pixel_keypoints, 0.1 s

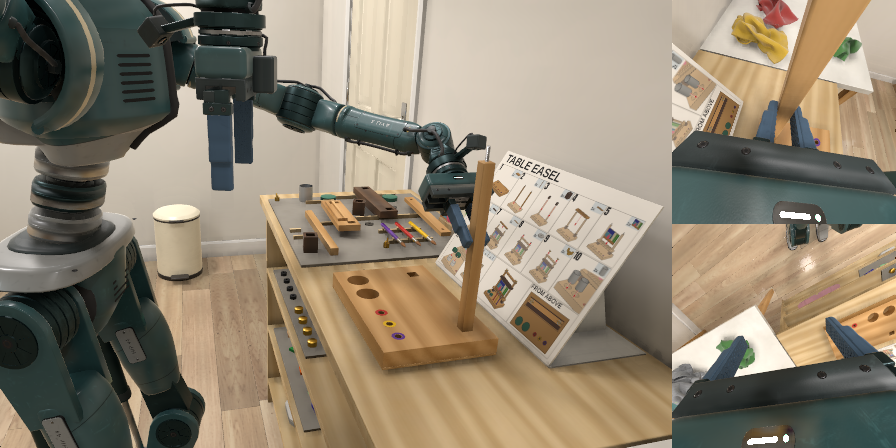R -110 -64 568, -4 94 33, 1 -33 94, 110. L 221 23 840, 19 81 -56, -96 5 -26, 19. Base. Camera 483, 4 -94 -33

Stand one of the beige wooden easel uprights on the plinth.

R395235500 L613439502630526505641525500 B500500500
